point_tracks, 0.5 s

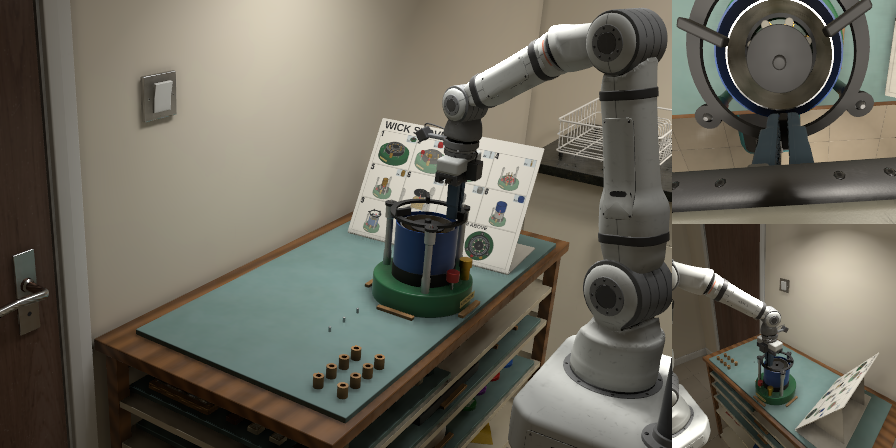R 237 -25 1735, -5 93 37, 54 -29 79, 8. Base. Camera 815, 5 -93 -36
0: (459.0, 153.5, 1.690)
1: (449.9, 212.5, 1.724)
2: (455.8, 208.7, 1.746)
base: (0.000, 0.000, 0.000)

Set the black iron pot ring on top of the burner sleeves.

0: (458.9, 150.9, 1.688)
1: (444.7, 213.4, 1.703)
2: (460.9, 203.0, 1.763)
